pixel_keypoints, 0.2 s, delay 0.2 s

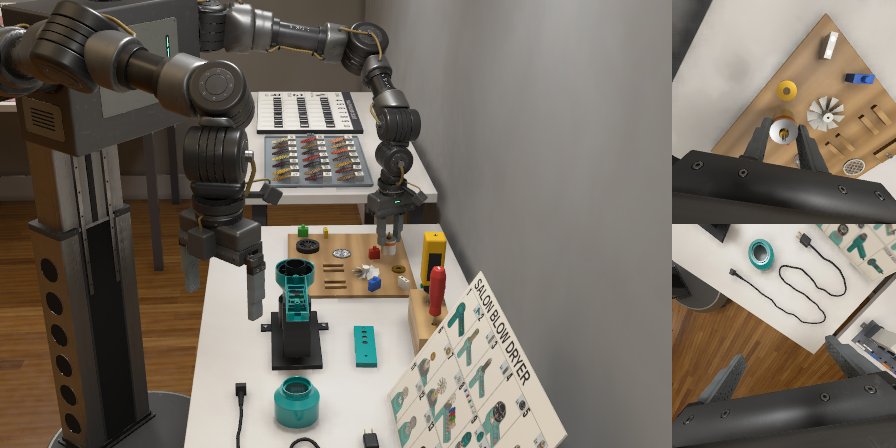R -158 100 1068, -2 91 42, 80 27 -53, 110. L 128 35 1855, -2 90 42, -84 21 -50, 35. Base. Camera 900, 2 -90 -43

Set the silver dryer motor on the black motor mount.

R383490500 L532446451521521453539514452 B500500500
